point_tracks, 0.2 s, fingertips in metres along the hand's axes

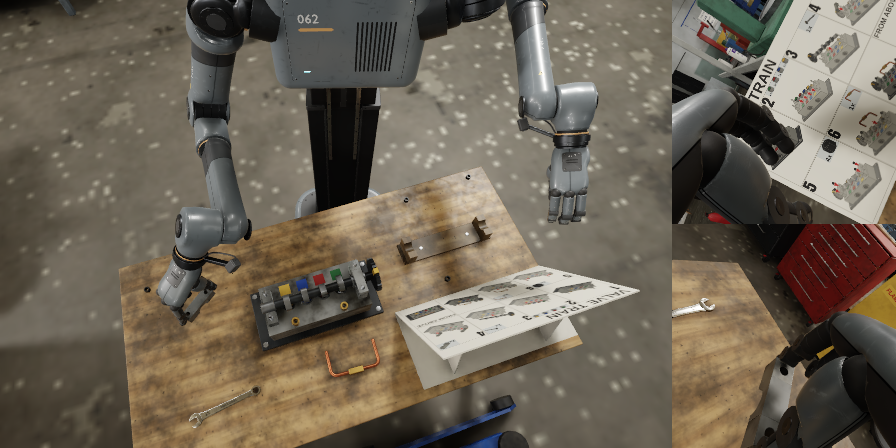R -311 172 863, 1 45 89, -66 67 -33, 54, tips 17 -2 125, 28 92 127, 6 45 64, -14 42 57. L 482 -39 864, 25 63 74, 20 -78 59, 46, tips 17 -16 123, 26 -78 124, 6 -78 125, -15 -78 121. Base. Camera 1819, 0 -43 -90
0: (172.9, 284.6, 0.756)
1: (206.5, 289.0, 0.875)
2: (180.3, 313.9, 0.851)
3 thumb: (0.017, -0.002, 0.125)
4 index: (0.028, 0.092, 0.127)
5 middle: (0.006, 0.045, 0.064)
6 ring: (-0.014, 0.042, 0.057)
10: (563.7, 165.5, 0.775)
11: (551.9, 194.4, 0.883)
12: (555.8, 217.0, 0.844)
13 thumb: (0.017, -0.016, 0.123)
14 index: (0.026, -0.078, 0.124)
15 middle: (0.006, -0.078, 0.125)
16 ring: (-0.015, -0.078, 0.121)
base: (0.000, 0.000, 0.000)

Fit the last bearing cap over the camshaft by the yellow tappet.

0: (187.7, 283.1, 0.749)
1: (215.5, 289.2, 0.867)
2: (198.7, 312.2, 0.845)
3 thumb: (0.018, 0.013, 0.126)
4 index: (0.027, 0.084, 0.128)
6 ring: (-0.013, 0.042, 0.057)
10: (563.8, 165.6, 0.775)
11: (552.0, 194.5, 0.883)
12: (555.9, 217.2, 0.844)
13 thumb: (0.017, -0.015, 0.123)
14 index: (0.026, -0.077, 0.125)
